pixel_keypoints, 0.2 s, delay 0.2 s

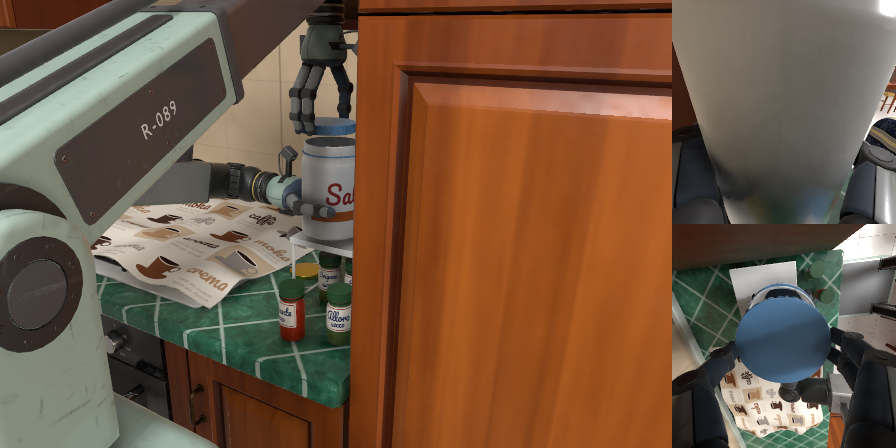R -18 -171 851, -1 94 34, -56 27 -78, 94, tips 0 -57 146, 12 54 147, -12 53 147. L 12 -34 879, 85 20 -48, -52 28 -81, 84, tips 0 52 145, 12 -50 146, -12 -50 146. Camera 461, 1 -94 -34

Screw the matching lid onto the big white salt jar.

R495242499511351493477362507t500528499i500478500m500477499 L450450500492479507519459493t500478499i500520499m500522499
